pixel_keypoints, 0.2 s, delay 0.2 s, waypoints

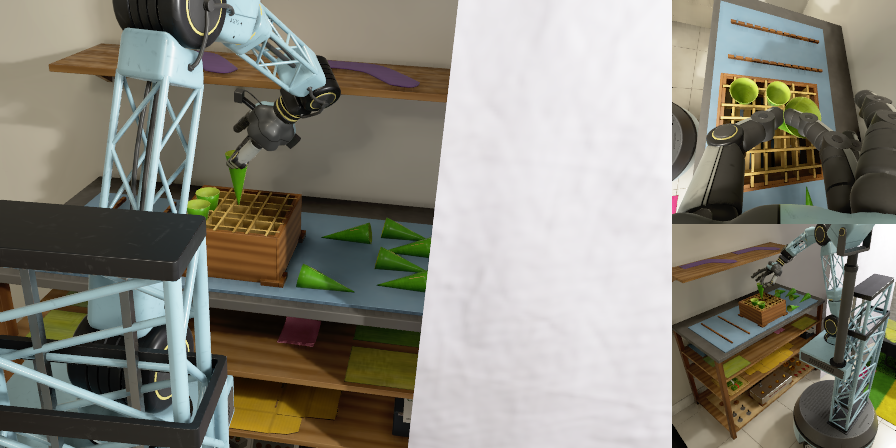R -220 -146 1502, -65 47 60, 23 -64 74, 0, tips 0 -11 175, 30 94 176, 0 8 177, -30 94 177. Base. Camera 781, 4 -90 -43

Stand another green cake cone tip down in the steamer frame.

R432399517400446516403438516t500511494i500500500m500480490r500500500 B500500500
